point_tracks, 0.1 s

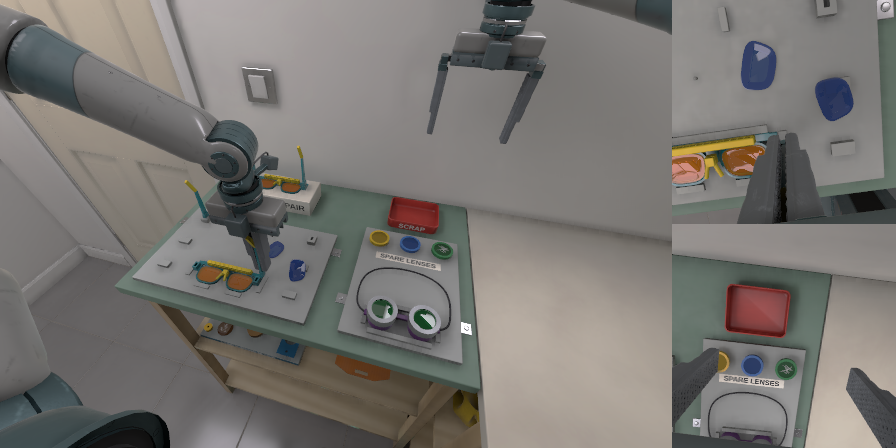R 262 -186 562, 0 72 69, 96 20 -22, 128. L -154 81 588, 0 72 69, 96 18 -19, 5. Base. Camera 519, 0 -72 -69
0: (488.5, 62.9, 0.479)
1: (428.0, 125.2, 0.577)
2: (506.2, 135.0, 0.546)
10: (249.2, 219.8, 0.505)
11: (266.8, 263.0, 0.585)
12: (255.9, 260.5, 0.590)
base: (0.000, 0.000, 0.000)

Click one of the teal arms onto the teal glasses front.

0: (488.4, 62.7, 0.478)
1: (427.8, 125.2, 0.577)
2: (506.1, 134.9, 0.545)
10: (247.1, 220.2, 0.504)
11: (263.9, 263.2, 0.585)
12: (255.2, 261.1, 0.589)
